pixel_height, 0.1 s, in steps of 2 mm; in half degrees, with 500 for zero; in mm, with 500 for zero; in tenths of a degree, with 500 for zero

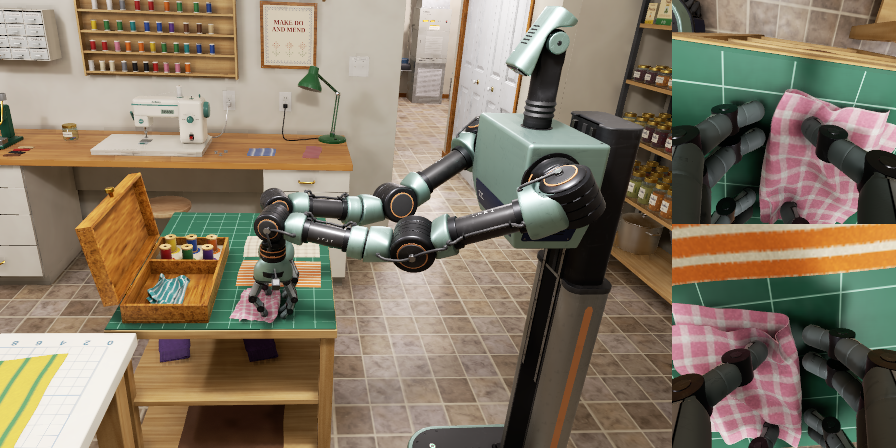R -129 703 1186, 0 100 -3, 100 0 -1, 26, tips 0 -21 146, 12 22 146, -12 22 146. L -126 705 1091, 0 100 2, -99 0 -14, 27, tips 0 22 145, 12 -23 147, -12 -22 146. Base. Camera 1582, 1 40 92, 100 -3 0

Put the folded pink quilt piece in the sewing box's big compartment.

R274289440500500500490t500506500i500495500m500495500 L271310438500500500491t500495500i500505500m500505500 B500500500
